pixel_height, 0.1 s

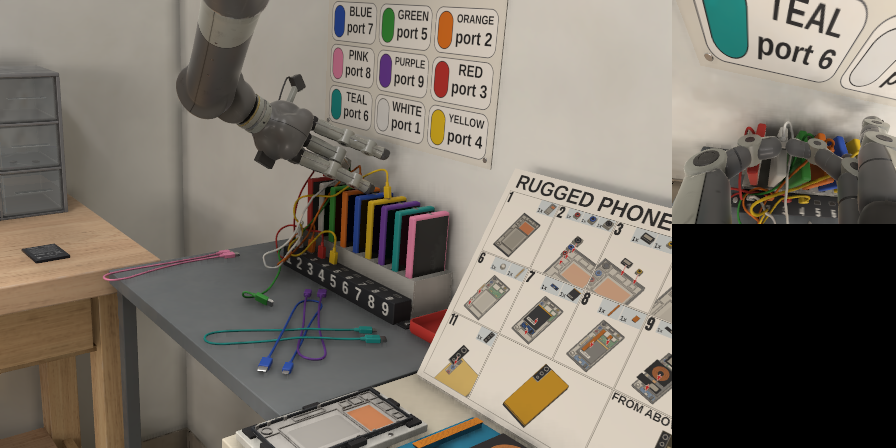R 11 288 1309, 72 53 44, 60 -17 -78, 4, tips 0 -15 159, 30 107 171, 0 12 160, -30 95 176. Base. Camera 473, 1 29 96, 100 -4 0

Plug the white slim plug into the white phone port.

R335169180500500500496t500513492i500501499m500479487r500501500 B500500500
